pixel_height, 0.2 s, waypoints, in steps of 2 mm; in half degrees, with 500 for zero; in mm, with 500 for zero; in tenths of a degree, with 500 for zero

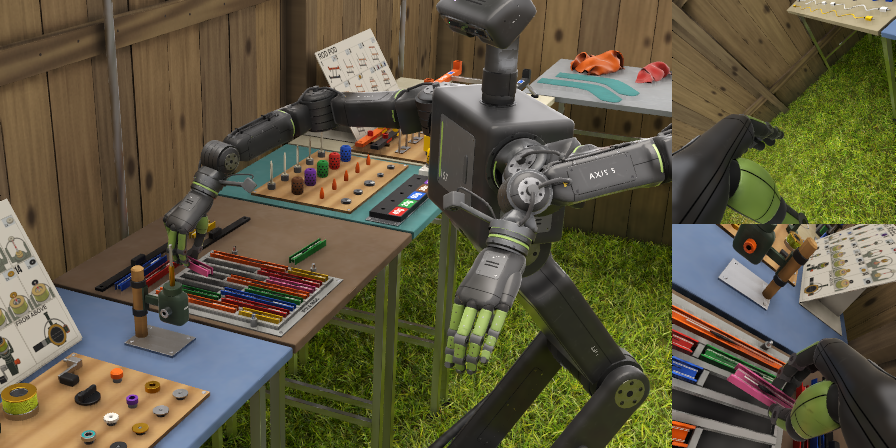R -298 884 1912, -6 100 4, -61 0 -80, 14, tips 15 33 124, 23 62 125, 6 61 125, -10 42 56, -22 42 51. L 203 695 1229, 0 100 0, 54 0 84, 96, tips 15 12 123, 21 -106 124, 4 -106 125, -13 -107 122, -28 -104 102. Base. Camera 1753, 1 39 92, 100 -1 0

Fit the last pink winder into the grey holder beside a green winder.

R190261432501482501486t501511497i499494498m500494498r500500500l501500501 L472342529 B500500500
